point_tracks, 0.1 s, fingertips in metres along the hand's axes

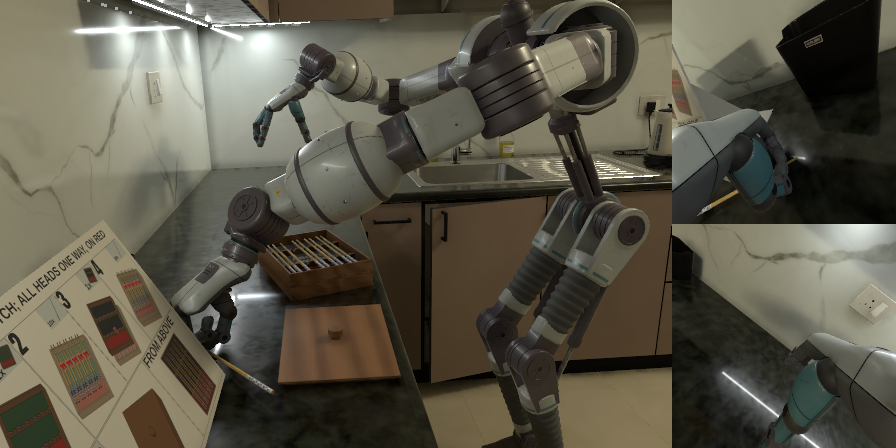R -155 -252 1686, 4 96 28, -98 9 -16, 119, tips 21 -14 152, 30 130 154, 6 130 154. L -224 220 967, 4 96 27, 76 -21 61, 0, tips 24 -49 133, 28 -67 135, 9 -55 86. Base. Camera 1284, -4 -96 -28
0: (280.5, 97.7, 1.652)
1: (306.1, 137.2, 1.697)
2: (259.7, 140.1, 1.675)
3 thumb: (0.021, -0.014, 0.152)
4 index: (0.030, 0.130, 0.154)
5 middle: (0.006, 0.130, 0.154)
10: (196.9, 286.0, 0.934)
11: (209.6, 349.1, 0.973)
12: (199.0, 353.1, 0.961)
13 thumb: (0.024, -0.049, 0.133)
14 index: (0.028, -0.067, 0.135)
15 middle: (0.009, -0.055, 0.086)
base: (0.000, 0.000, 0.000)

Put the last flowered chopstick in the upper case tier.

0: (280.5, 97.6, 1.653)
1: (306.2, 137.2, 1.697)
2: (259.8, 140.1, 1.675)
5 middle: (0.006, 0.130, 0.155)
10: (193.0, 280.9, 0.944)
11: (205.7, 343.6, 0.983)
12: (195.2, 347.4, 0.971)
13 thumb: (0.024, -0.052, 0.132)
14 index: (0.028, -0.065, 0.133)
15 middle: (0.009, -0.055, 0.082)
